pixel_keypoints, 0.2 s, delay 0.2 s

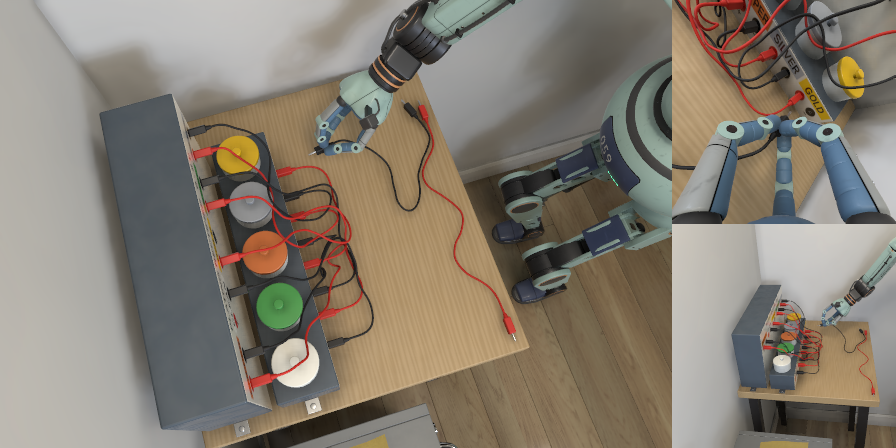R -19 -141 1047, -62 61 49, -67 -74 7, 3, tips 0 -13 145, 2 1 141, -11 7 146. Camera 1026, -2 -33 -94

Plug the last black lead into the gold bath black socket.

R508312533467381534462369534t500511494i497498498m512487491
